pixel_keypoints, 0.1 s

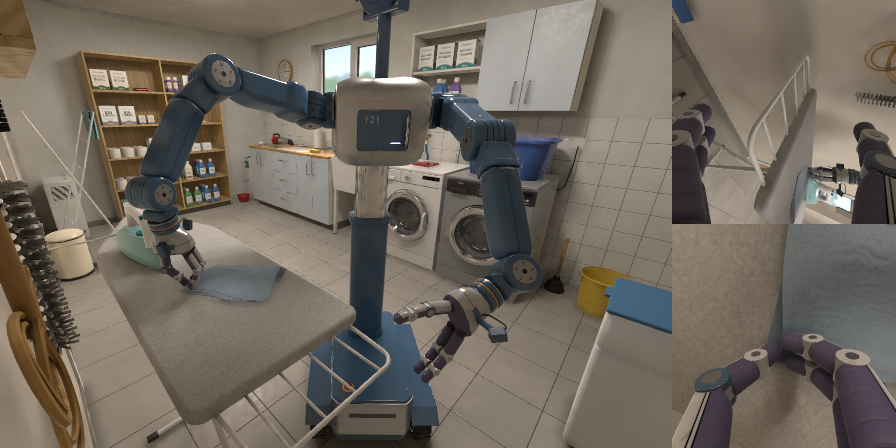R -363 138 759, 9 86 51, 100 -5 -8, 1, tips 0 -12 146, 12 5 143, -12 8 145. L 136 212 537, -85 50 -19, -37 -81 -45, 126, tips 0 76 146, 12 -74 147, -12 -74 147. Camera 1296, 0 -94 -34

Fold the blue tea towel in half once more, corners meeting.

R335521502350582501355581502t500508497i500496498m500493497 L629624499t500500499i500500500m500500500
